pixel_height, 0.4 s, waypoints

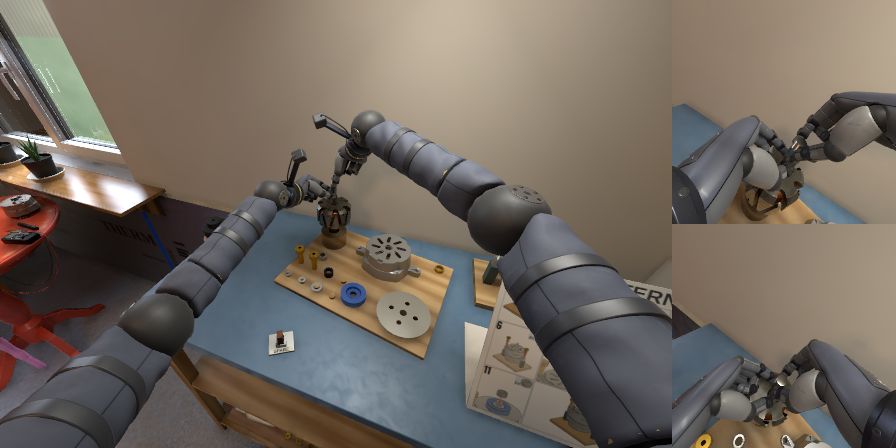R -3 354 659, -34 94 2, 9 1 100, 3, tips 15 34 124, 16 59 126, 6 45 62, -10 42 56, -22 42 51. L -12 389 657, 81 50 29, 35 -1 -94, 2, tips 14 -35 123, 16 -59 125, 7 -45 63, -10 -42 56, -22 -41 51. Base. Camera 583, 0 61 80, 100 0 0

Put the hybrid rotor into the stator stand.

R334170263501500500497t506536481i509461477m500500500r500500500l500500500 L331182229501500500498t508467483i507534481m500500500r500499500l500499500 B500500500
